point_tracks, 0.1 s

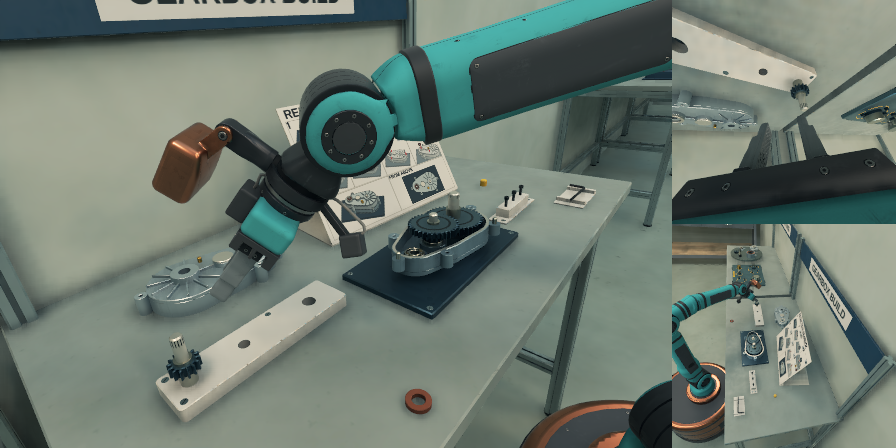R -124 62 456, -59 71 39, -7 43 -90, 38. Camera 382, -8 -90 -42
0: (284.1, 200.9, 0.410)
1: (235.8, 263.2, 0.482)
2: (220.3, 290.7, 0.430)

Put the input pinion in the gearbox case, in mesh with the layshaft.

0: (241.4, 230.8, 0.400)
1: (193.5, 293.6, 0.465)
2: (177.2, 325.6, 0.413)
